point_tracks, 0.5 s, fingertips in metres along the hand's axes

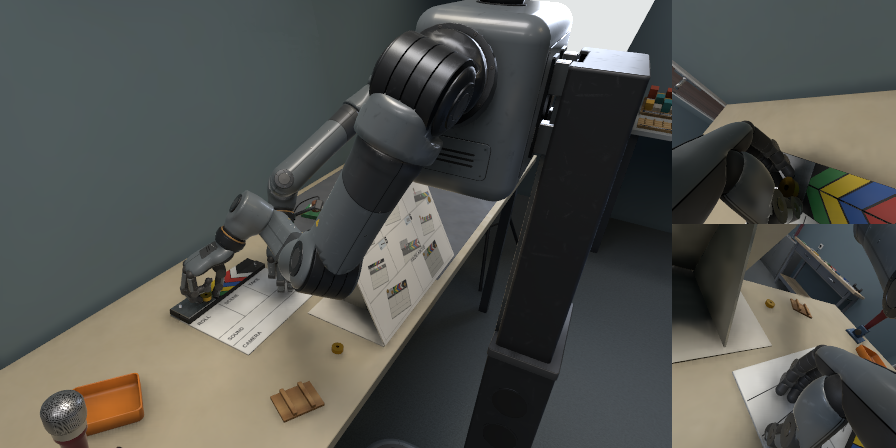R -116 134 1170, -4 87 49, 1 49 -87, 34, tips 17 21 124, 26 70 124, 6 73 125, -13 40 66. L -290 152 1083, -4 88 48, 92 -15 36, 21, tips 17 -23 123, 25 -61 124, 6 -61 125, -13 -40 67. Base. Camera 711, 4 -87 -49
0: (285.8, 236.0, 1.112)
1: (287.1, 272.8, 1.194)
2: (285.5, 286.1, 1.147)
3 thumb: (0.017, 0.021, 0.124)
4 index: (0.026, 0.070, 0.124)
5 middle: (0.006, 0.073, 0.125)
6 ring: (-0.013, 0.040, 0.066)
10: (199.0, 245.4, 1.026)
11: (213.1, 290.2, 1.091)
12: (194.1, 293.9, 1.076)
13 thumb: (0.017, -0.023, 0.123)
14 index: (0.025, -0.061, 0.124)
15 middle: (0.006, -0.061, 0.125)
16 ring: (-0.013, -0.040, 0.067)
base: (0.000, 0.000, 0.000)

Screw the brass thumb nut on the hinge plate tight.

0: (286.1, 237.9, 1.116)
1: (287.5, 274.8, 1.197)
2: (285.9, 287.7, 1.151)
3 thumb: (0.017, 0.022, 0.124)
4 index: (0.026, 0.072, 0.124)
5 middle: (0.006, 0.071, 0.125)
10: (198.8, 245.7, 1.028)
11: (208.4, 291.3, 1.088)
12: (198.8, 293.2, 1.081)
13 thumb: (0.018, -0.040, 0.119)
14 index: (0.024, -0.049, 0.122)
15 middle: (0.006, -0.054, 0.121)
16 ring: (-0.013, -0.040, 0.061)
